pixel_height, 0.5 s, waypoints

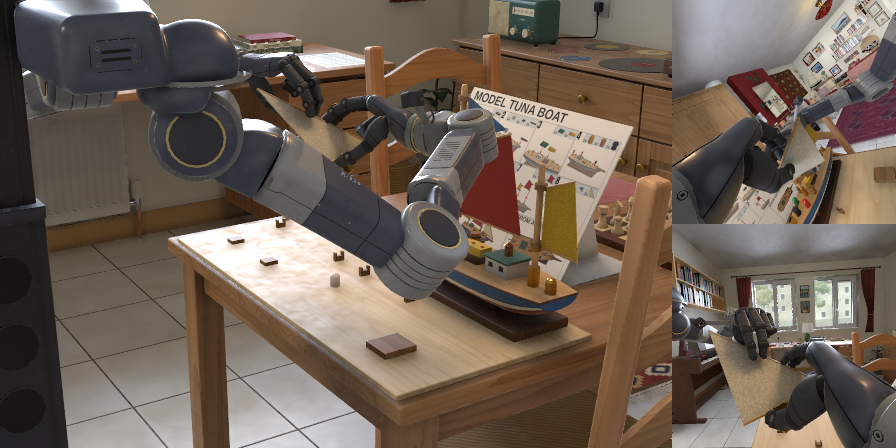R -2 378 1517, -83 52 20, -15 -56 82, 71, tips 14 4 124, 24 89 125, 6 90 125, -10 42 58, -22 41 54. L -51 335 1511, 60 76 -24, -68 65 34, 11, tips 15 -35 123, 23 -61 125, 6 -61 125, -10 -40 65, -21 -39 59. Base. Camera 651, 0 32 95, 100 1 0

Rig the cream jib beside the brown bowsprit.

R335139274500500500485t502507500i500497500m500496500r500500500l500500500 L304114315500500501498t500501501i500502501m500503501r499500500l500500502 B500500500
